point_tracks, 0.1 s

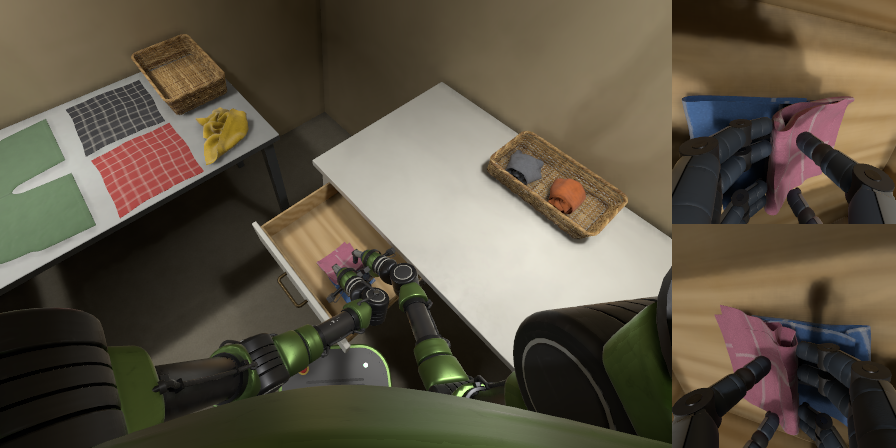R 81 144 1021, -30 21 93, 57 82 0, 22, tips 0 -20 145, 12 19 146, -12 19 146. L 20 185 999, -17 12 98, -57 -82 0, 21, tips 0 20 145, 12 -18 147, -12 -18 147. Base. Head -3 62. Camera 1674, 0 -47 -88
0: (373.2, 261.9, 0.910)
1: (354.9, 260.0, 1.021)
2: (361.9, 270.0, 1.021)
3: (0.000, -0.020, 0.145)
4: (0.012, 0.019, 0.146)
5: (-0.012, 0.019, 0.146)
10: (348.6, 280.5, 0.882)
11: (337.4, 273.2, 0.999)
12: (344.3, 283.1, 0.999)
13: (0.000, 0.020, 0.145)
14: (0.012, -0.018, 0.147)
15: (-0.012, -0.018, 0.147)
base: (0.000, 0.000, 0.000)
head: (-0.052, 1.082)

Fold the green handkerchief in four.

0: (374.7, 262.3, 0.899)
1: (356.6, 260.9, 1.012)
2: (364.1, 271.5, 1.010)
4: (0.012, 0.020, 0.146)
5: (-0.012, 0.020, 0.146)
10: (350.3, 281.6, 0.872)
11: (338.8, 274.4, 0.990)
12: (346.6, 285.4, 0.989)
13: (0.000, 0.022, 0.145)
14: (0.012, -0.021, 0.147)
15: (-0.012, -0.020, 0.147)
